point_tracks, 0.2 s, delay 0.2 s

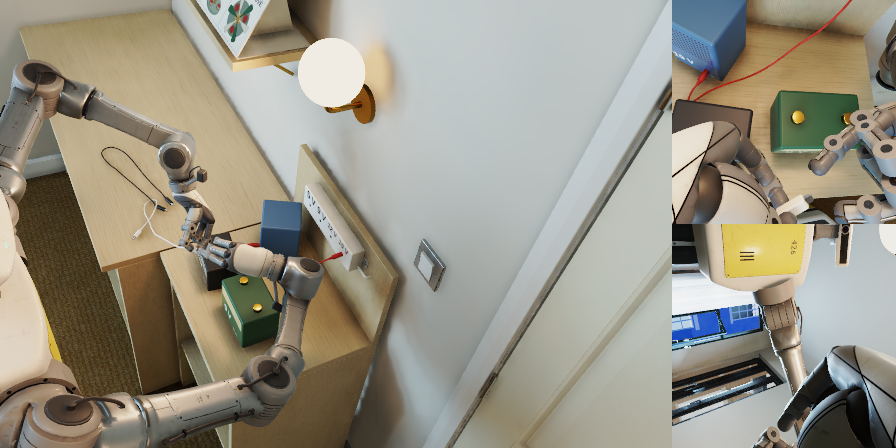R -296 70 1456, -84 -20 50, -45 -26 -86, 15, tips 15 29 134, 16 74 136, 7 47 80, -11 43 71. L -344 64 1482, -21 97 -15, -45 -23 -86, 0, tips 19 -44 122, 19 -63 123, 7 -49 67, -12 -47 59. Base. Camera 2153, 13 -68 -73
0: (247.4, 265.1, 1.396)
1: (212.5, 254.5, 1.471)
2: (203.0, 251.2, 1.441)
3: (0.015, 0.029, 0.134)
4: (0.016, 0.074, 0.136)
5: (0.007, 0.047, 0.080)
6: (-0.011, 0.043, 0.071)
10: (202.4, 201.2, 1.499)
11: (187.3, 249.1, 1.473)
12: (192.8, 250.7, 1.491)
13: (0.019, -0.044, 0.122)
14: (0.019, -0.063, 0.123)
15: (0.007, -0.049, 0.067)
16: (-0.012, -0.047, 0.059)
base: (0.000, 0.000, 0.000)

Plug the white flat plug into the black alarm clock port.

0: (237.5, 263.1, 1.408)
1: (204.2, 252.5, 1.486)
2: (194.6, 248.9, 1.456)
3: (0.015, 0.029, 0.135)
4: (0.017, 0.074, 0.135)
10: (202.4, 201.2, 1.499)
11: (187.3, 249.0, 1.473)
12: (192.8, 250.7, 1.491)
13: (0.020, -0.054, 0.118)
14: (0.021, -0.053, 0.118)
